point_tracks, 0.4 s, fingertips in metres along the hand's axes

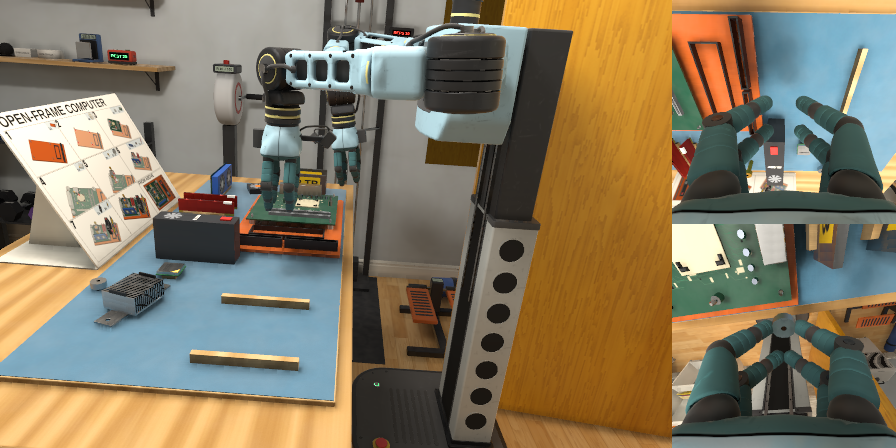R 35 -118 1203, 11 94 33, 17 -34 92, 18, tips 19 -17 130, 19 17 131, -19 7 127, -19 -7 127. L -98 -43 823, -6 93 35, -3 35 -94, 23, tips 19 20 131, 19 -20 131, -19 -20 131, -19 20 131. Base. Camera 396, 6 -93 -35
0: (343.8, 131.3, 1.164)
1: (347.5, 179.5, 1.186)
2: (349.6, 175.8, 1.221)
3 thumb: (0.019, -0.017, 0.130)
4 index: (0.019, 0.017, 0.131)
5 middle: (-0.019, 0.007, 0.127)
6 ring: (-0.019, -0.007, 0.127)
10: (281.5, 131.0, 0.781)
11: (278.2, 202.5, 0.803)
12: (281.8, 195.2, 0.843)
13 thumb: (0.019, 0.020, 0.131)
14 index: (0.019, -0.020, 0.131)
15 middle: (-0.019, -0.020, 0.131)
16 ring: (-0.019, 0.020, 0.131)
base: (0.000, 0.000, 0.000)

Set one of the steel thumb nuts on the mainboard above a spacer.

0: (338.8, 134.4, 1.167)
1: (343.4, 181.6, 1.195)
2: (344.8, 179.3, 1.217)
3 thumb: (0.019, -0.009, 0.128)
4 index: (0.019, 0.005, 0.126)
5 middle: (-0.019, 0.004, 0.127)
6 ring: (-0.019, -0.006, 0.127)
10: (281.4, 131.0, 0.780)
11: (278.1, 202.6, 0.802)
12: (281.7, 195.3, 0.843)
15 middle: (-0.019, -0.019, 0.131)
